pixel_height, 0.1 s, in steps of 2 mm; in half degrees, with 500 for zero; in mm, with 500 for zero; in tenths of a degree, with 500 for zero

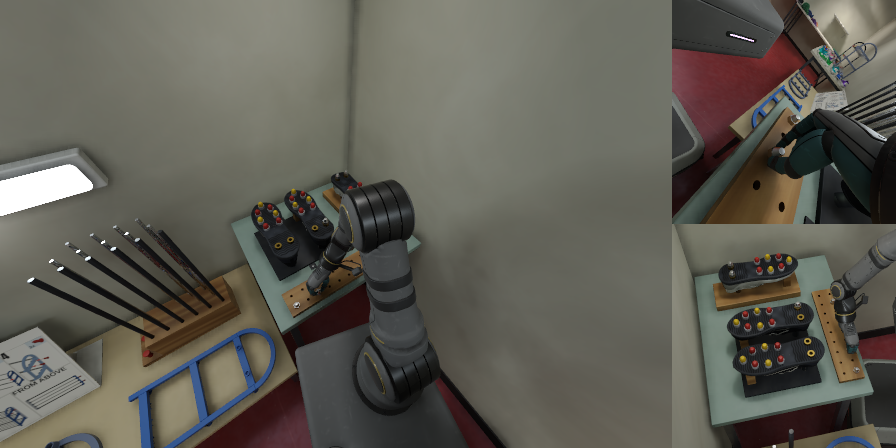R -55 680 317, 0 100 1, -83 0 -55, 5, tips 13 27 104, 13 52 105, 6 37 59. Base. Camera 1489, 0 75 66, 100 0 0

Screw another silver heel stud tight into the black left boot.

R318290405500500500495t501511497i502489496m500500497
